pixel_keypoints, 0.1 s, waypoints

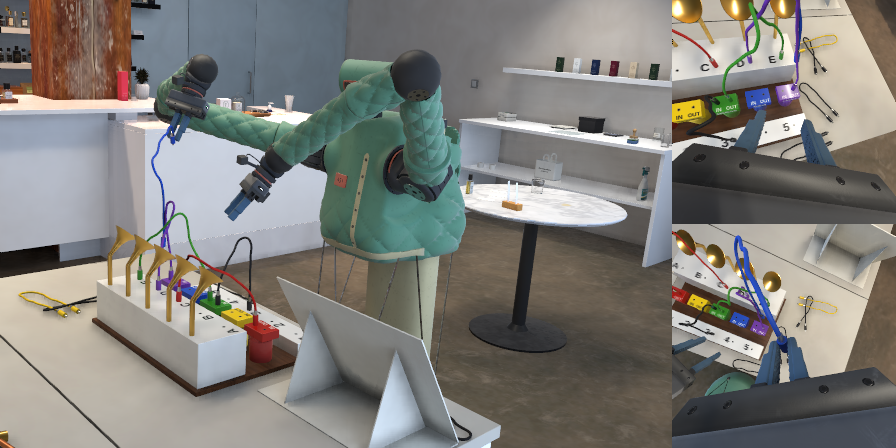R -454 -249 2050, -35 92 -17, -93 -32 15, 12. L -291 -30 2026, -66 75 -1, -30 -25 92, 50. Base. Camera 780, 6 -97 -25

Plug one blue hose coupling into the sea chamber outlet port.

R362310492348368493341364491 L423434501393478500397487500 B500500500
